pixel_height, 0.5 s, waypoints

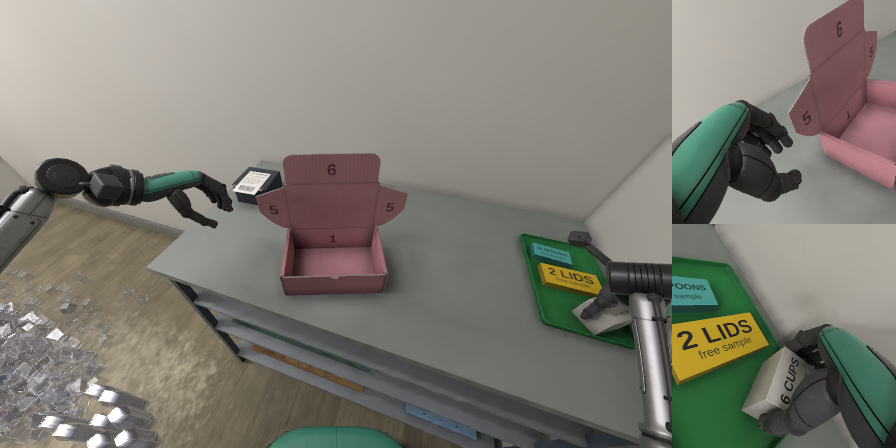R 571 493 245, 12 99 2, 96 -12 25, 68, tips 15 4 124, 21 86 125, 4 86 125, -13 87 122, -28 90 109. L -244 343 378, 42 91 4, -48 26 -84, 28, tips 15 -25 125, 21 -68 125, 4 -69 126, -12 -69 122, -27 -71 109. Base. Head 0 40. Camera 533, 0 70 71, 100 0 0

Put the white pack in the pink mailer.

R623296088500500500485t500511500i500493500m500495500r500499500l500500500 L218213191500500500501i500500500m500500500r500500500l500501500 E501500
